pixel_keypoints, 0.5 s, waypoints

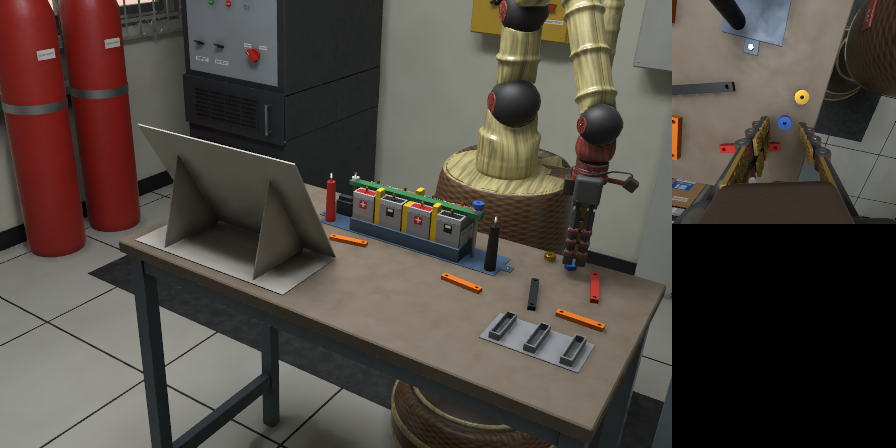R 510 57 1483, -3 91 42, 33 -39 86, 45. Base. Camera 713, 2 -91 -42

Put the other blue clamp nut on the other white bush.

R743463503734550503735531503 B500500500
